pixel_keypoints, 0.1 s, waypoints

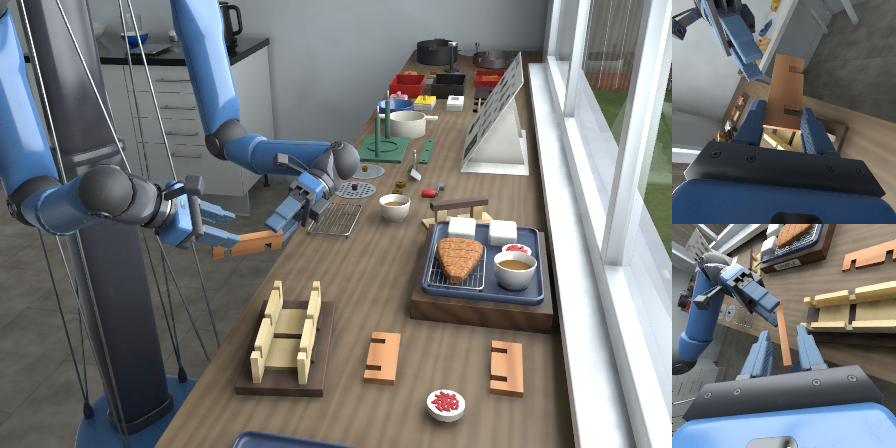R -184 9 1065, 67 25 70, 26 80 -54, 36. L -114 16 1148, -56 64 -53, -15 55 82, 49. Base. Camera 682, -3 -90 -44

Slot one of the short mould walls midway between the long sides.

R332480502389487502395527502 L473453493434527490435498496 B500500500
